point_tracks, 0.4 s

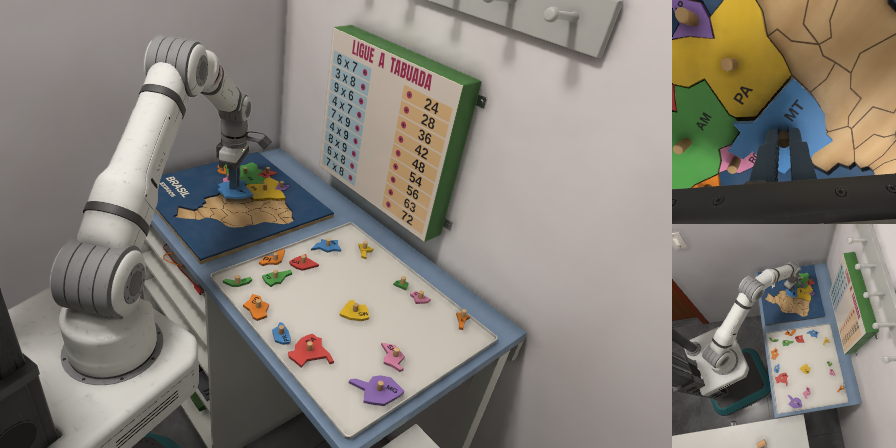R -280 -113 1470, -10 82 57, -17 55 -82, 10. Camera 1580, 10 -82 -57
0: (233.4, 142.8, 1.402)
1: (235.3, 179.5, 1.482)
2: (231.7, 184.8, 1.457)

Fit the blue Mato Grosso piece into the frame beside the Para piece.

0: (233.3, 147.8, 1.410)
1: (234.7, 184.9, 1.486)
2: (232.3, 188.4, 1.469)
